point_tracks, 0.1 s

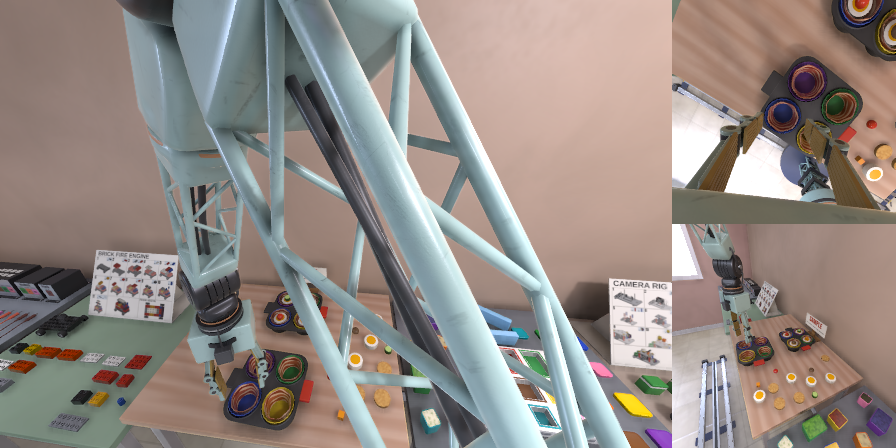R -248 417 592, 0 90 44, 95 -14 29, 83. Base. Camera 1597, 0 -90 -44
0: (231.7, 352.0, 0.540)
1: (219.4, 388.5, 0.577)
2: (261.1, 375.2, 0.607)
base: (0.000, 0.000, 0.000)

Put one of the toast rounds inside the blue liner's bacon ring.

0: (232.3, 351.9, 0.539)
1: (219.8, 388.4, 0.577)
2: (261.5, 375.2, 0.606)
base: (0.000, -0.027, 0.000)
